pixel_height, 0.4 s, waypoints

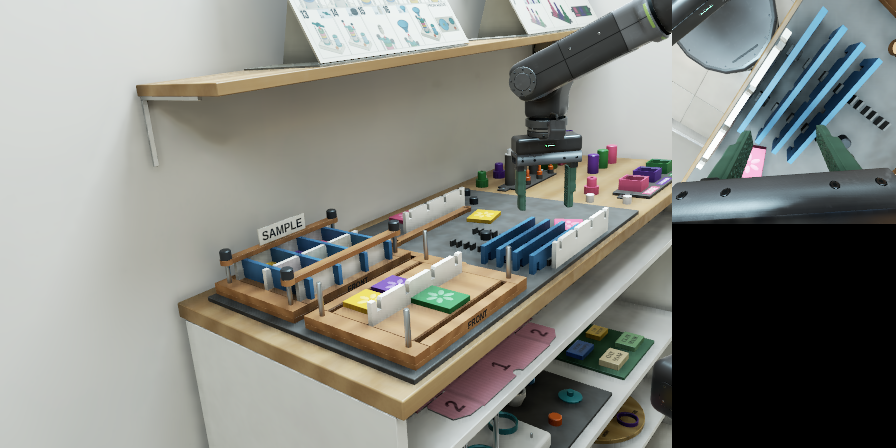R 350 321 1041, 0 100 0, -100 0 5, 72. Base. Camera 414, -3 30 95, 100 9 0

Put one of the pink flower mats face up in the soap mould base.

R568204057500531500500 B500500500
